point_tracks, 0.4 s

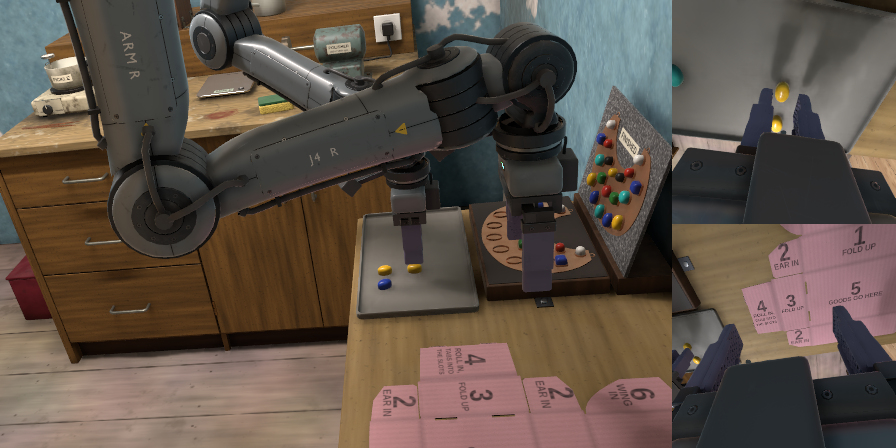R 209 31 737, 13 87 48, -7 49 -87, 94. L 123 42 1069, 13 87 48, -9 49 -87, 24. Base. Camera 609, -13 -87 -48
0: (527.5, 150.5, 0.680)
1: (518.3, 225.8, 0.787)
2: (536.7, 281.2, 0.688)
10: (406.5, 181.5, 1.011)
11: (412.6, 257.1, 1.050)
12: (412.4, 242.4, 1.088)
base: (0.000, 0.000, 0.000)

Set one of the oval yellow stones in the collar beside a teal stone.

0: (527.6, 150.3, 0.680)
1: (518.5, 225.6, 0.787)
2: (536.9, 281.0, 0.688)
10: (406.4, 182.8, 1.014)
11: (412.5, 258.2, 1.052)
12: (412.3, 243.5, 1.090)
